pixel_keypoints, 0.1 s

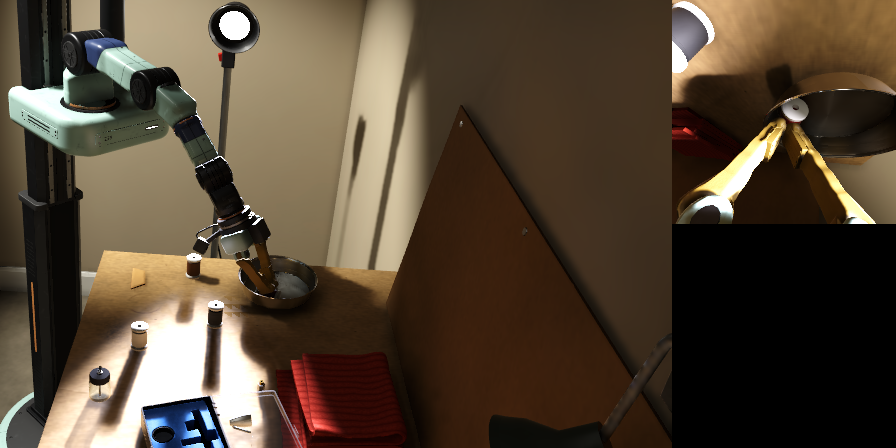R -125 111 1421, 39 88 27, 33 -41 85, 0. Camera 1741, 14 -87 -48

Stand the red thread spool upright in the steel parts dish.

R403503500
